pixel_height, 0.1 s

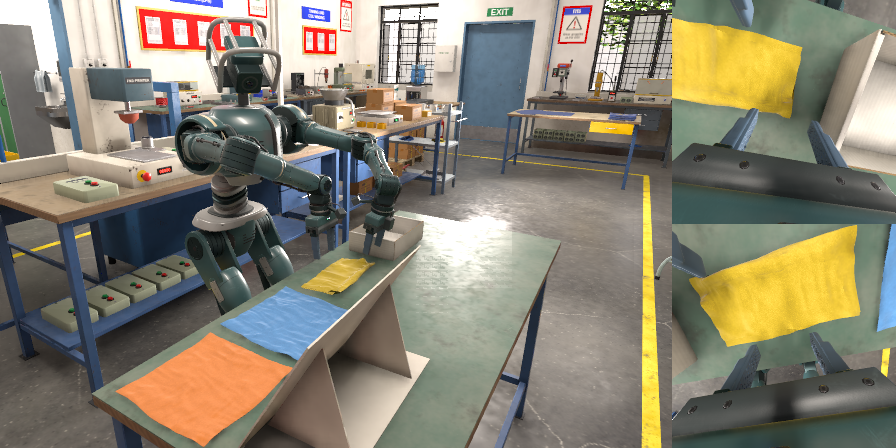R -31 553 1310, 8 100 -4, -52 0 -85, 70. L 120 549 1342, -17 98 10, 52 0 85, 70. Base. Camera 621, 0 33 94, 100 -1 0

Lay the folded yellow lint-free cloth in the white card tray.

R325249068500500500500 L371245071 B500492500
